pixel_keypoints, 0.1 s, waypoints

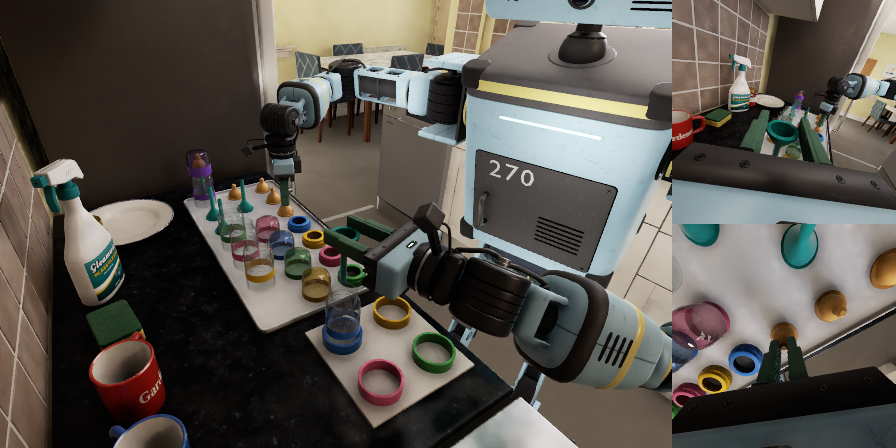R -133 -64 1012, -1 86 51, -18 -50 85, 11. L 10 9 549, -77 -34 55, 64 -40 65, 41. Base. Camera 516, 1 -86 -52

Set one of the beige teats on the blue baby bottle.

R446390492449459495448453489 L580570514518508511493532517 B500500500
